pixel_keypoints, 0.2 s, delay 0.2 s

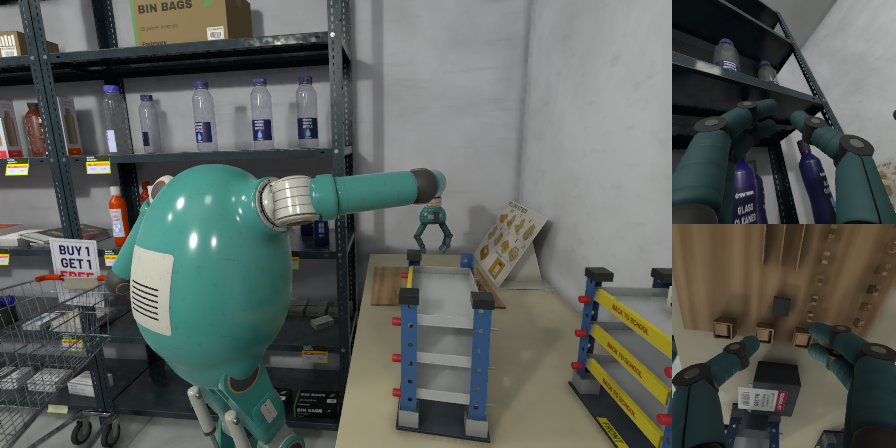R 333 83 1279, 6 98 21, 99 -8 6, 48, tips 0 -33 145, 12 32 146, -12 32 146. L -322 -59 1362, 48 -88 6, 74 37 -56, 13, tips 0 15 145, 12 -15 146, -12 -15 146. Base. Camera 539, -3 -98 -21

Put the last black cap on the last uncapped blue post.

R595524516587574520604573512t500500500i500501500m500500500 L396517500414477500409472500t500499500i500500500m500500500
